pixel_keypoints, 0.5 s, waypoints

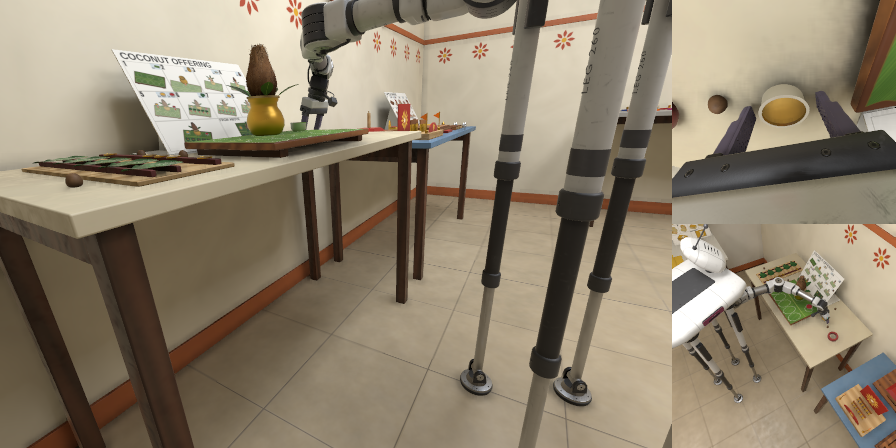R -99 -348 1206, -23 85 47, -51 30 -80, 76. Base. Camera 866, -5 -94 -33

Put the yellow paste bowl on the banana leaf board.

R479312500478360490467363510 B500500500
